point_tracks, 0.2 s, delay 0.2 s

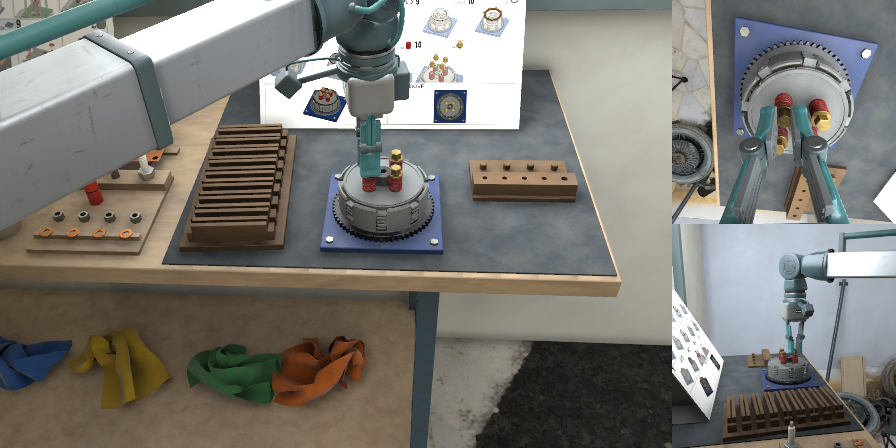R 42 -81 807, 5 75 66, -12 -65 75, 11. Base. Camera 581, -5 -75 -66
0: (366.2, 74.1, 0.728)
1: (369.8, 166.7, 0.795)
2: (365.9, 152.6, 0.819)
base: (0.000, 0.000, 0.000)

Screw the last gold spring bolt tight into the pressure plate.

0: (366.8, 74.6, 0.727)
1: (364.0, 164.0, 0.800)
2: (372.5, 155.9, 0.812)
